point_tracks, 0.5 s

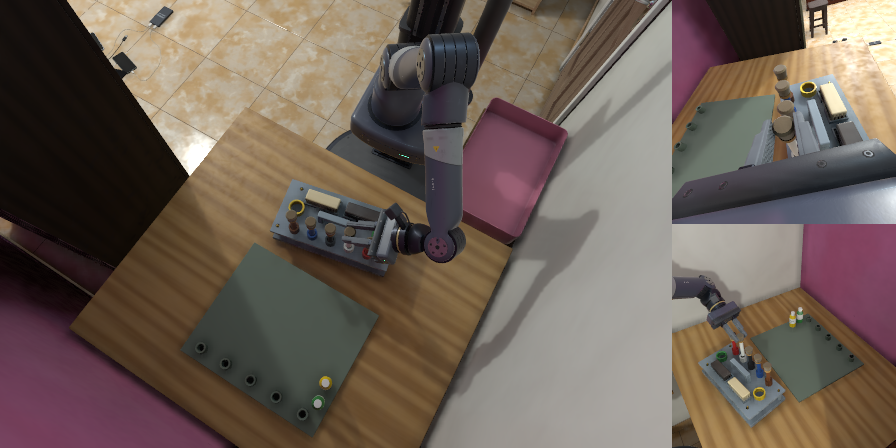R 33 20 973, -83 -8 56, 30 -90 32, 26. Base. Camera 1116, 1 -34 -94
0: (396.8, 236.8, 0.906)
1: (346.4, 240.8, 0.966)
2: (352.3, 222.5, 0.981)
base: (0.000, 0.000, 0.000)

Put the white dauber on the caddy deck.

0: (396.4, 238.2, 0.919)
1: (347.0, 240.9, 0.979)
2: (352.1, 225.2, 0.992)
